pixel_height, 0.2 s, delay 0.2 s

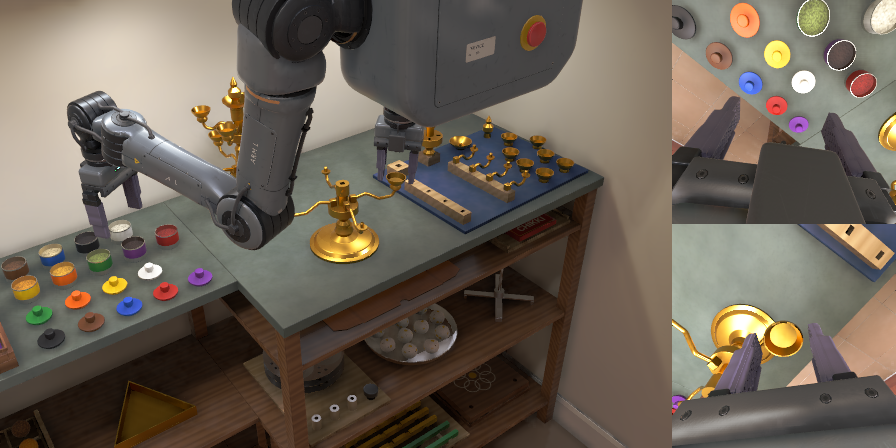R 100 751 1299, -5 100 2, 98 5 -20, 53. L -436 728 1134, 0 100 0, 36 0 93, 94. Base. Camera 898, -2 56 83, 100 3 0

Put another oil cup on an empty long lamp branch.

R413159161501501499503 L118215170
